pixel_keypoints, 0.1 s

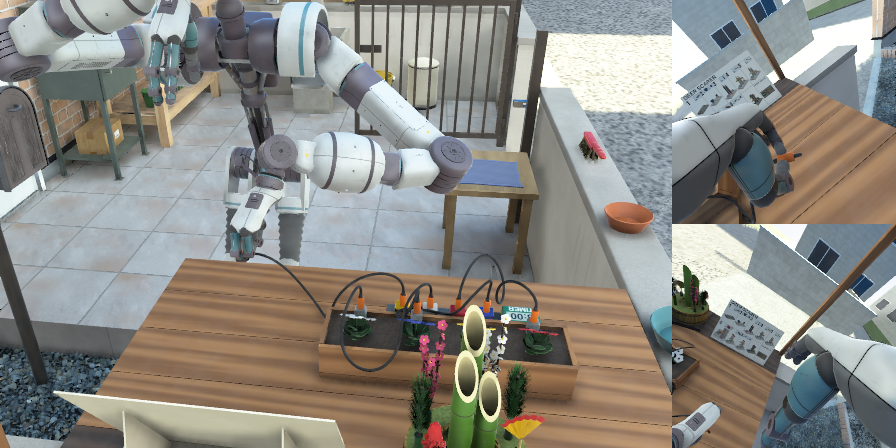R -304 -274 1215, 1 87 49, -19 48 -85, 119, tips 21 -14 152, 30 130 154, 6 130 155. L -204 79 1451, -3 88 48, 34 -44 83, 1, tips 24 -41 132, 28 -69 135, 9 -56 78. Camera 926, -2 -87 -50

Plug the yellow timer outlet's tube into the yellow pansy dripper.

R337197500 L422460478432530473429534477t502487495i502512494m500500500
